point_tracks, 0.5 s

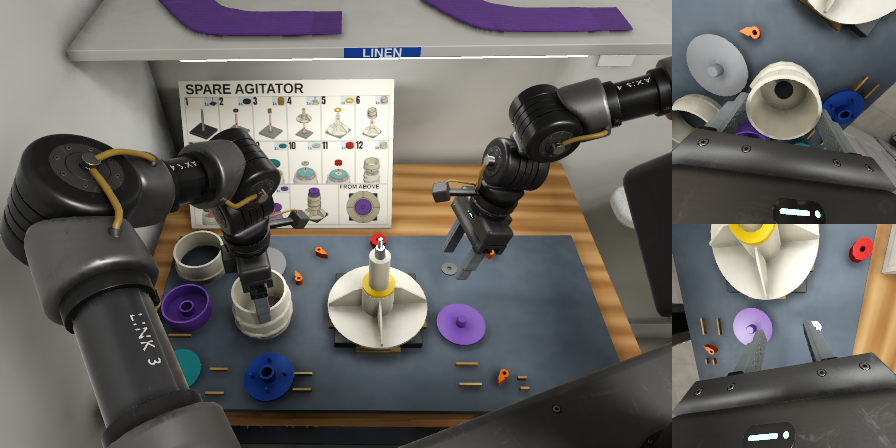R 207 61 906, -26 71 66, -22 -70 68, 52. L -130 112 892, 2 69 73, 25 70 -67, 93. Base. Camera 814, -2 -69 -73
0: (486.7, 207.5, 0.827)
1: (463.4, 274.5, 0.881)
2: (447.9, 243.1, 0.930)
10: (248.4, 242.6, 0.805)
11: (263.8, 316.9, 0.854)
12: (253.5, 264.4, 0.930)
base: (0.000, 0.000, 0.000)

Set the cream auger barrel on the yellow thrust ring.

0: (485.4, 197.4, 0.901)
1: (494.8, 254.0, 0.965)
2: (481.2, 227.5, 1.011)
10: (248.2, 242.6, 0.805)
11: (263.0, 314.0, 0.858)
12: (253.7, 266.9, 0.926)
